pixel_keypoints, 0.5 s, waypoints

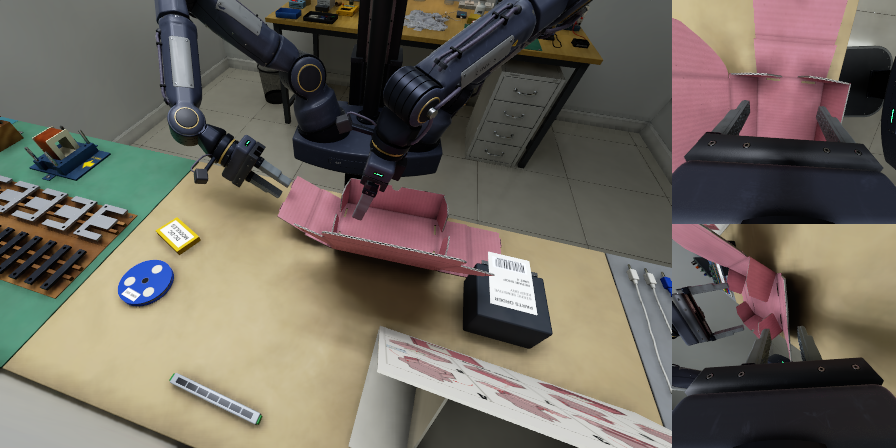R -126 -84 680, 80 52 31, -55 42 72, 38. L 58 -58 625, -26 62 74, 24 -70 67, 97. Base. Camera 554, 2 -64 -76

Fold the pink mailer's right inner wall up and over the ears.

R409418535460449525452467518 L549389499 B500500500
